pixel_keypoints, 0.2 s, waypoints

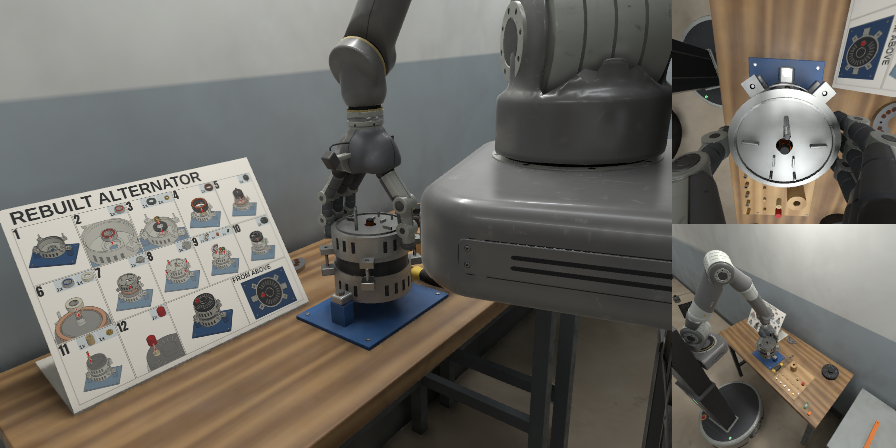R 60 8 878, 7 95 31, -72 -17 67, 130, tips 0 -77 177, 30 70 179, 0 76 178, -30 70 179. Base. Camera 433, -7 -95 -31

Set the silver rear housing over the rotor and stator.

R530409503565522509505501497t500524502i500490502m500480502r500490502
